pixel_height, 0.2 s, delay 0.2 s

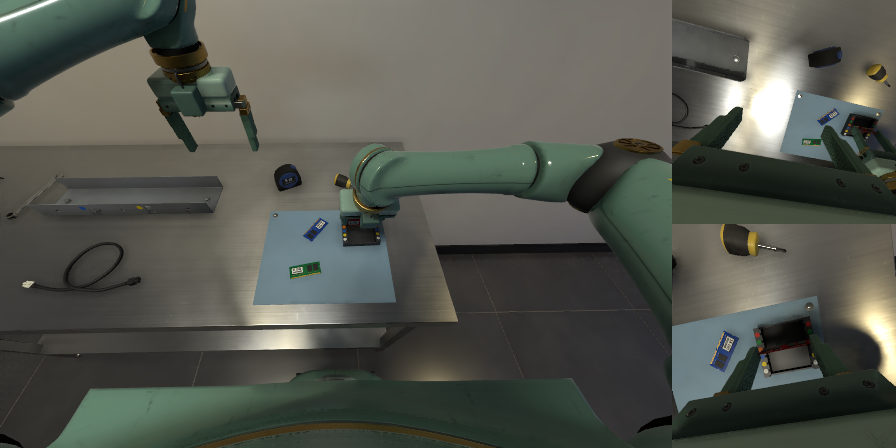R 60 427 317, -3 95 31, 100 1 5, 69. L -217 260 374, 0 100 0, 100 0 2, 110. Camera 477, 0 81 58, 100 0 0

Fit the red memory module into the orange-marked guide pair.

R361219047500500500495 L222143217
